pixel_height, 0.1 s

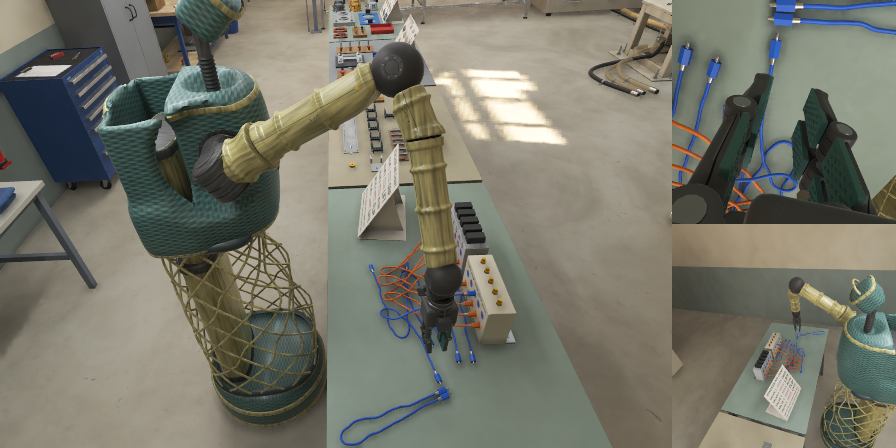R 218 977 655, 0 100 -7, -99 -1 -13, 29. Base. Camera 1141, -3 65 76, 100 5 0

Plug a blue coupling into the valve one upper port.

R434342151500499500500 B500500500
